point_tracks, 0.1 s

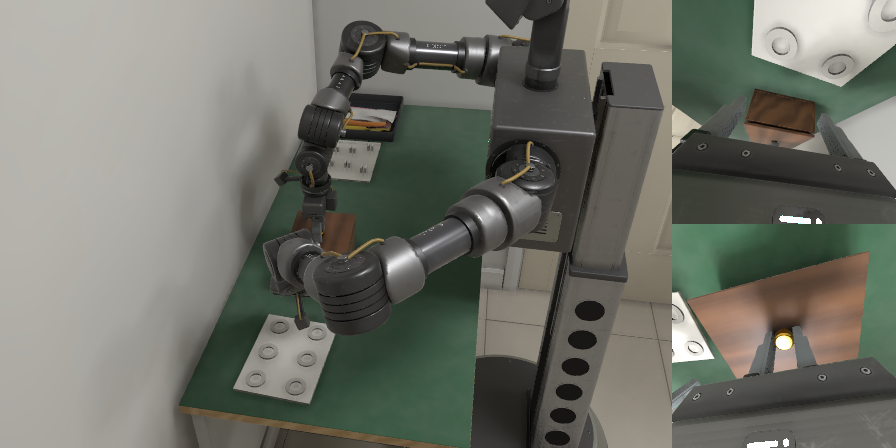R -40 20 1643, 3 79 61, 15 -61 78, 25. L -60 148 1501, 12 30 95, -99 -6 14, 100. Base. Camera 1120, -4 -79 -61
0: (315.3, 189.3, 1.570)
1: (316.1, 237.7, 1.626)
2: (319.4, 225.8, 1.661)
10: (297.5, 279.8, 1.388)
11: (279.3, 290.5, 1.510)
12: (334.9, 294.7, 1.493)
base: (0.000, 0.000, 0.000)

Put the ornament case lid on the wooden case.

0: (315.3, 190.6, 1.572)
1: (317.0, 235.5, 1.637)
2: (318.5, 230.1, 1.653)
10: (297.5, 279.7, 1.388)
11: (279.4, 290.4, 1.510)
12: (335.0, 294.6, 1.493)
